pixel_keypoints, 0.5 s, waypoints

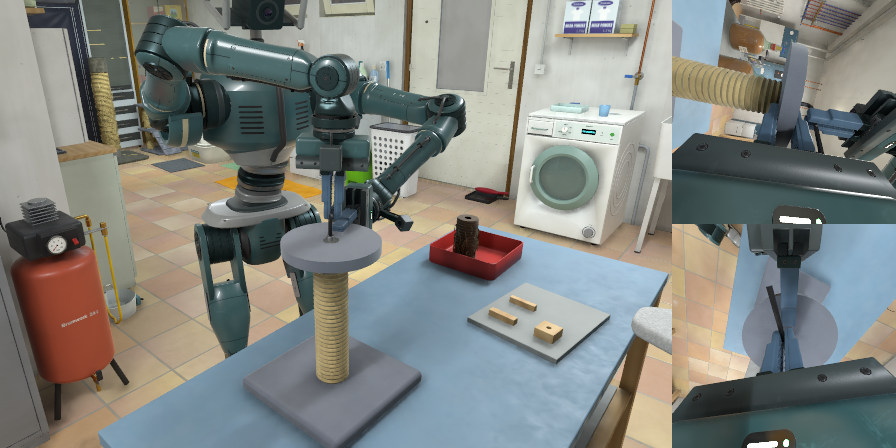R -5 -21 796, -2 93 36, 99 6 -10, 5. L 6 17 826, -34 34 -88, -1 -93 -36, 18. Base. Camera 587, -1 -93 -36

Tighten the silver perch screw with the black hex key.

R496362497489473496501473497 L523480500503506504503522496 B500500500
